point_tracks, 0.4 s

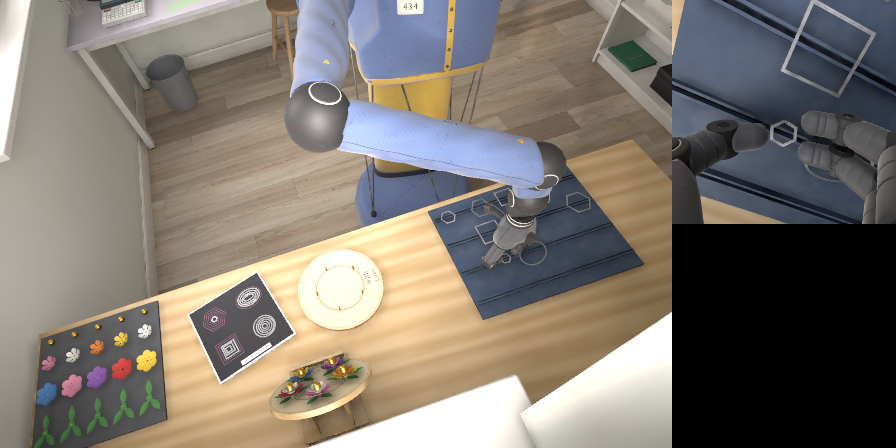R 433 78 1117, 14 51 85, 77 -59 23, 27, tips 0 -26 159, 15 24 160, -15 24 160. Base. Camera 1848, -13 -52 -84
0: (512.8, 230.1, 1.015)
1: (496.6, 258.7, 1.111)
2: (509.0, 247.7, 1.122)
3: (0.000, -0.026, 0.159)
4: (0.015, 0.024, 0.160)
5: (-0.015, 0.024, 0.160)
base: (0.000, 0.000, 0.000)

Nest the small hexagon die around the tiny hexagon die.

0: (511.6, 232.5, 1.025)
1: (495.7, 260.6, 1.122)
2: (508.0, 249.7, 1.132)
